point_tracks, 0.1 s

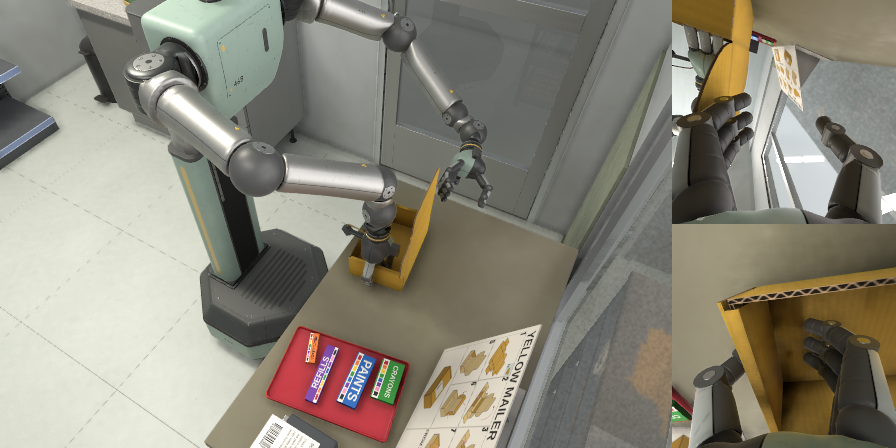R 102 122 1294, 2 66 75, 46 -67 58, 47, tips 0 -35 145, 23 31 145, 0 31 146, -23 30 146. L 333 -71 1296, -25 80 -54, 95 30 1, 74, tips 0 47 145, 23 -45 147, 0 -45 146, -23 -45 146. Base. Camera 1934, -3 -64 -77
0: (376.2, 241.0, 1.204)
1: (368.8, 279.9, 1.275)
2: (379.6, 260.9, 1.313)
3: (0.000, -0.035, 0.145)
4: (0.023, 0.031, 0.145)
5: (0.000, 0.031, 0.146)
6: (-0.023, 0.030, 0.146)
10: (468.1, 161.6, 1.361)
11: (480.5, 201.1, 1.297)
12: (445.9, 190.1, 1.296)
13: (0.000, 0.047, 0.145)
14: (0.023, -0.045, 0.147)
15: (0.000, -0.045, 0.146)
16: (-0.023, -0.045, 0.146)
base: (0.000, 0.000, 0.000)

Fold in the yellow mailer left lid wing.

0: (375.8, 243.3, 1.213)
1: (367.3, 283.1, 1.280)
2: (379.0, 263.0, 1.323)
3: (0.000, -0.035, 0.144)
4: (0.023, 0.037, 0.147)
5: (0.000, 0.037, 0.148)
6: (-0.023, 0.038, 0.148)
10: (468.5, 161.8, 1.361)
11: (481.0, 201.4, 1.296)
12: (446.3, 190.4, 1.295)
13: (0.000, 0.048, 0.145)
